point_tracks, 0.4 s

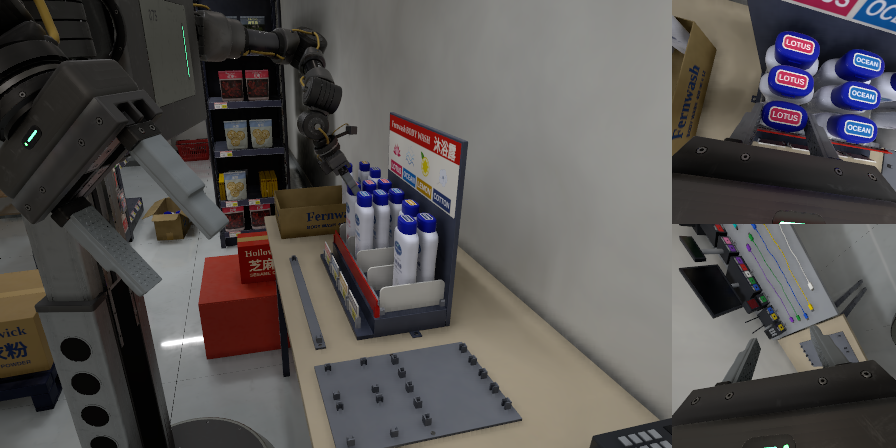R -116 18 310, 64 75 16, -74 54 40, 70. L 48 -105 1226, 52 74 43, 22 37 -90, 57. Base. Camera 607, -1 -93 -38
0: (46.2, 113.8, 0.291)
1: (211.3, 212.9, 0.292)
2: (136.0, 278.9, 0.328)
10: (329.6, 151.2, 1.175)
11: (355.5, 190.0, 1.191)
12: (348.6, 181.9, 1.261)
base: (0.000, 0.000, 0.000)

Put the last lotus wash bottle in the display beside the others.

0: (46.7, 113.9, 0.291)
1: (211.9, 213.0, 0.292)
2: (136.6, 279.0, 0.328)
10: (329.6, 152.0, 1.175)
11: (356.3, 191.6, 1.185)
12: (348.0, 181.8, 1.268)
